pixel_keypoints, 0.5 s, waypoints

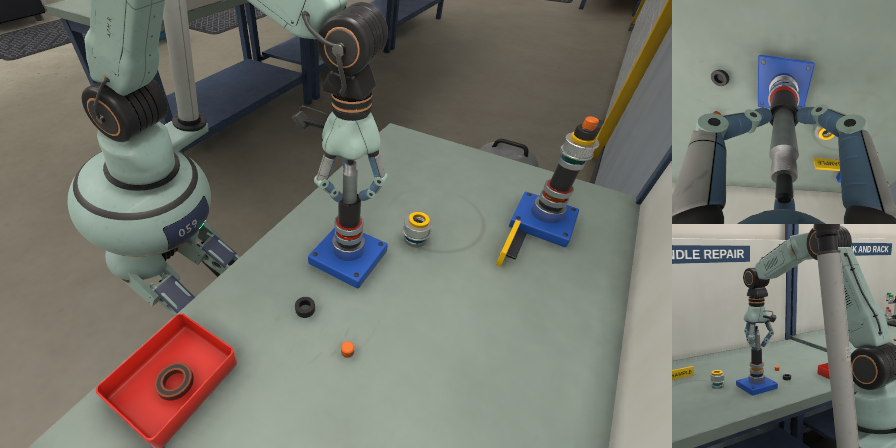R 24 -59 679, 0 73 69, 83 -39 40, 34, tips 0 -25 144, 21 13 144, -21 14 144. Base. Camera 597, 0 -73 -68

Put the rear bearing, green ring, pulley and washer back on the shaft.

R523249372497378375542353401t500482502i515508502m485508501 B500500500
